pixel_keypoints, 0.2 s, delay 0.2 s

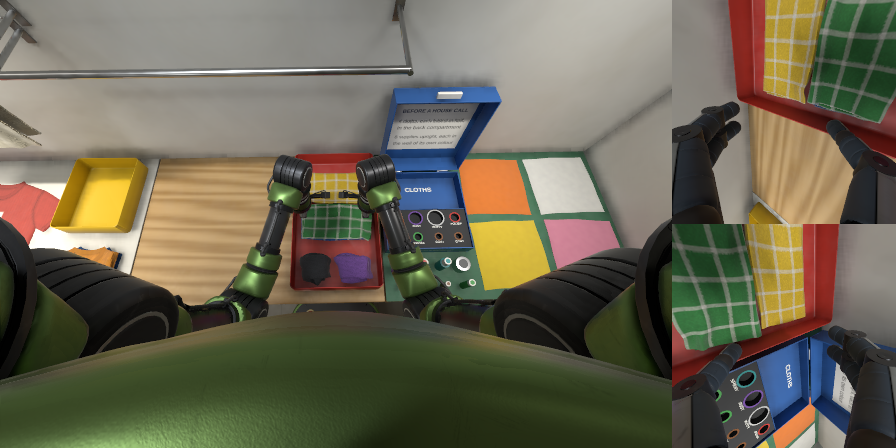R 92 -98 860, 0 -21 98, 0 -98 -21, 96, tips 0 -57 146, 12 56 147, -12 56 147. L -102 -98 861, -1 -21 98, 1 98 21, 96, tips 0 57 146, 12 -56 147, -12 -56 147. Base. Head 0 69. Camera 944, 0 -36 -93

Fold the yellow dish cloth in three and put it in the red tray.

R547463441540479459542412426t500489500i500511500m500511500 L448462439456479456453413425t500511500i500489500m500490500 B500500500 E501499
